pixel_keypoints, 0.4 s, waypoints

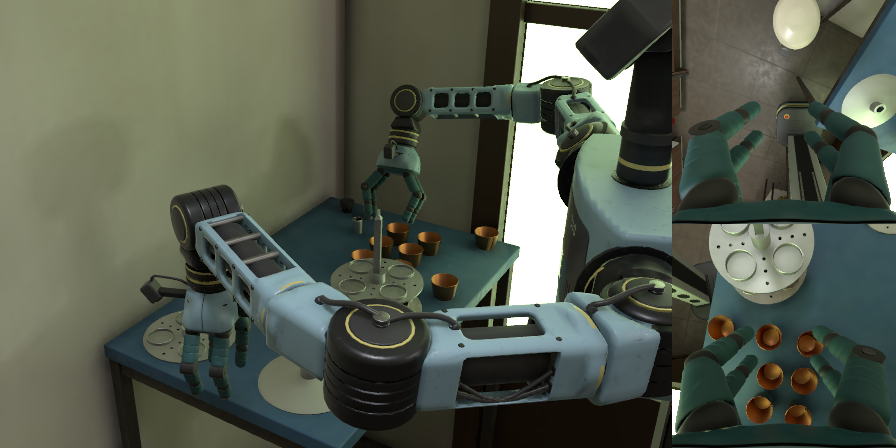R 107 -23 1571, -18 98 -1, -93 -17 34, 61, tips 19 -39 131, 19 38 131, -19 39 131, -19 -39 131. L -150 189 1014, 0 90 45, 19 -44 88, 49, tips 19 33 131, 19 -32 131, -19 -32 131, -19 32 131. Base. Camera 825, 0 -89 -45

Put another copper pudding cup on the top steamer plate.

R562410541576497566543480577t500499500i500500500m500501500r500500500 L377598500391694500374742500t500499500i500500500m500500500r500500500 B500500500
